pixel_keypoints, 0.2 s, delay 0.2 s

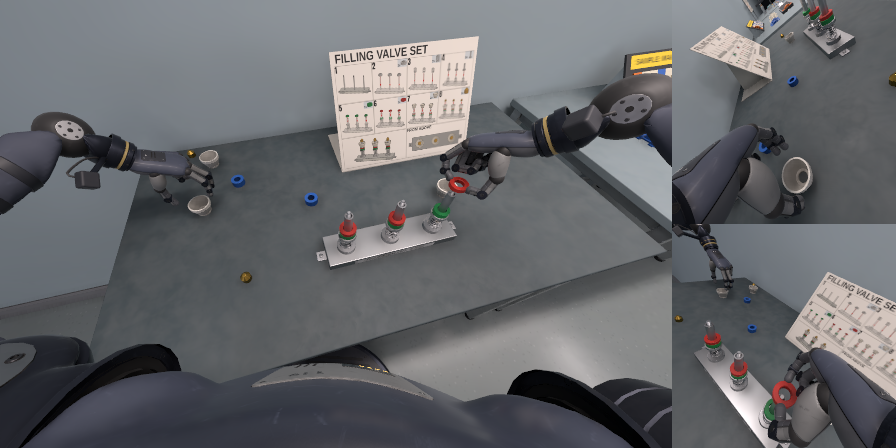R 236 -72 452, -27 70 66, -60 -66 45, 19, tips 17 23 107, 18 68 108, 6 45 63, -10 42 56, -22 42 51. L -359 -71 573, 1 56 83, -89 38 -24, 66, tips 15 -7 125, 24 -87 125, 6 -87 125, -10 -40 66, -22 -39 59. Base. Camera 504, 0 -55 -83

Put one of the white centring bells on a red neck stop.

R658366533619456537609445521t500505498i501491497m500500500r500500500l501499501 L331409535344470531375454527t500498500i500502500m500501500r500500500l500500500 B500500500
